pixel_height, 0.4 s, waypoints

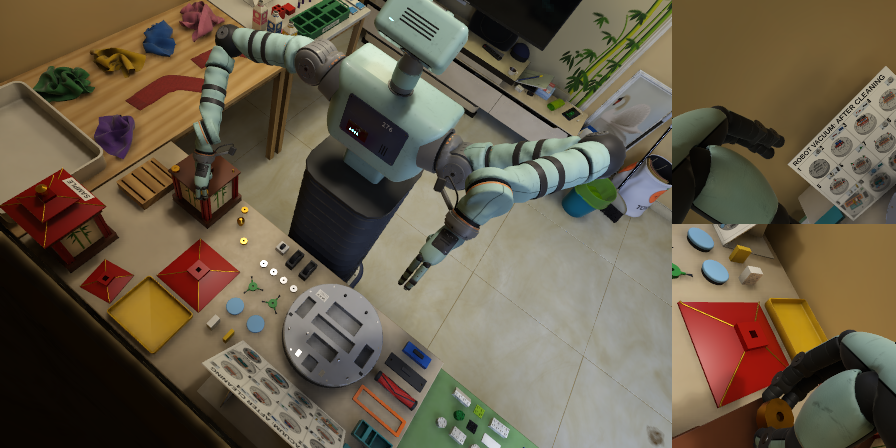R -179 1127 722, 2 100 1, -16 1 -99, 17, tips 10 23 104, 20 50 105, 5 54 105. L 319 680 322, 0 100 0, 60 0 80, 81, tips 13 10 103, 18 -89 104, 3 -90 105. Base. Camera 1320, 19 85 50, 98 -22 0

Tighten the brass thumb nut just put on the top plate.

R204191193500594503486t505514497i499495499m500495498 L416264640501501500500 B500501500
